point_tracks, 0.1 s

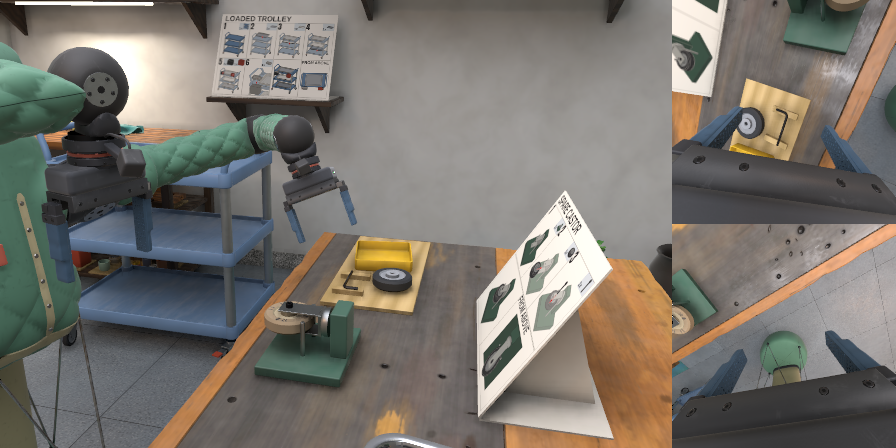R -288 40 734, -2 95 31, -49 26 -83, 110. L -20 10 1240, 33 94 2, -92 32 25, 110. Camera 557, 1 -95 -31
0: (95.6, 161.2, 0.697)
1: (145.4, 240.0, 0.788)
2: (60.7, 272.0, 0.680)
10: (306.6, 174.3, 1.237)
11: (298.0, 237.1, 1.255)
12: (353.6, 217.6, 1.224)

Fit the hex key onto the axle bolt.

0: (95.5, 161.3, 0.696)
1: (145.4, 240.1, 0.788)
2: (60.7, 272.1, 0.680)
10: (308.1, 174.1, 1.243)
11: (304.5, 236.0, 1.273)
12: (357.9, 214.1, 1.235)
